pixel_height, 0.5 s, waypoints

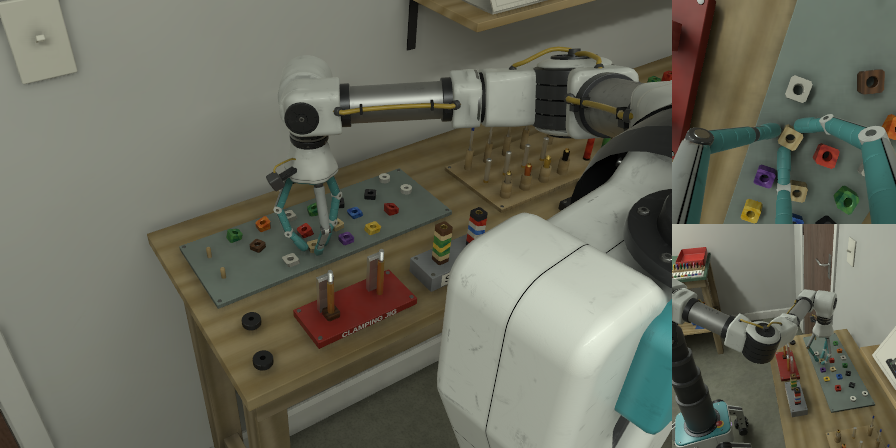R -41 735 876, 2 100 -5, -35 5 93, 20, tips 0 -11 199, 17 9 199, -17 10 199. Camera 748, -1 62 79, 100 1 0

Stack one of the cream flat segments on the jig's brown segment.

R315245012500500500496t500507500i500500500m500500500
